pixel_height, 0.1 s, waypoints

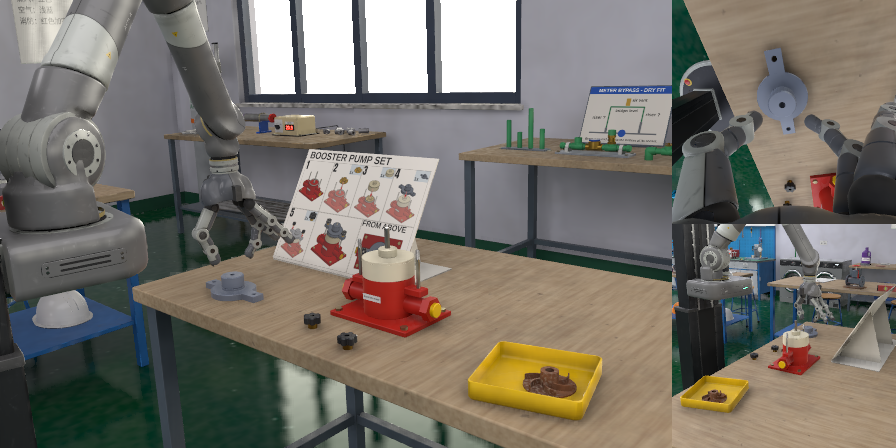R -245 388 1441, 1 100 0, 85 0 53, 57, tips 0 -42 176, 30 122 160, 0 39 178, -30 125 157. Base. Camera 484, -1 23 97, 100 5 0

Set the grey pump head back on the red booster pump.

R230257082500475501501t500500500i500504497m500500500r500500500 B500500500
